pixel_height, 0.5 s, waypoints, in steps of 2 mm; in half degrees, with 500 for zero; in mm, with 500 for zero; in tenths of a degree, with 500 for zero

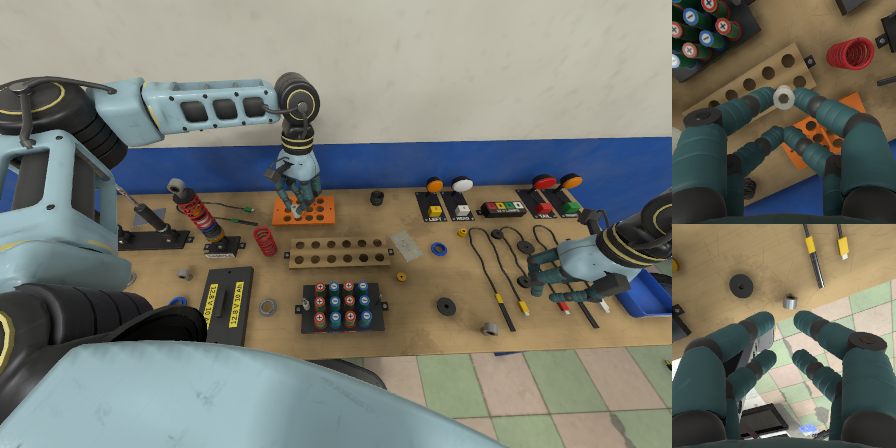R 392 407 151, 0 100 0, 94 0 -33, 14, tips 18 -15 131, 19 15 131, -19 15 131, -19 -14 131. L -87 399 346, -9 98 -19, -88 1 48, 10, tips 18 13 131, 19 -13 131, -19 -6 130, -19 5 130. Base. Camera 1446, 0 81 58, 100 0 0

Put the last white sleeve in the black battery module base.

R545284520500500500501t500500500i500501500m500500500r500500500 L357249506499573505490t500491497i500515494m500512494r500488494 B500500500
